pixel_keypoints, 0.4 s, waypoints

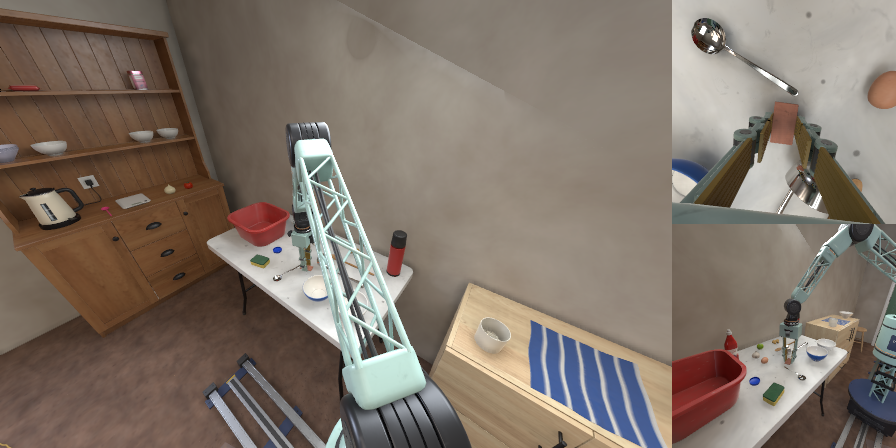R -167 228 1260, 0 85 53, 31 -50 81, 37. Base. Camera 1633, 0 -85 -53

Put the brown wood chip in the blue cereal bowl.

R468526485467556491471549481 B500500500
